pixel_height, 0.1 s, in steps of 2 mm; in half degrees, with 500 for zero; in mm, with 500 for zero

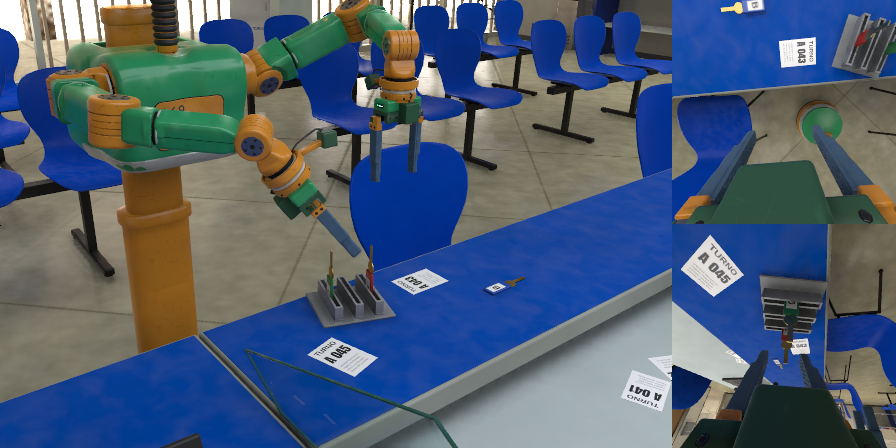R 22 444 950, 59 79 17, -30 1 95, 44. L 114 403 1179, 0 100 0, -80 0 -60, 80. Camera 1385, 0 40 92, 100 -1 0

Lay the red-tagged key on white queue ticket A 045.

R348241470500500500500 L393169491500500500500
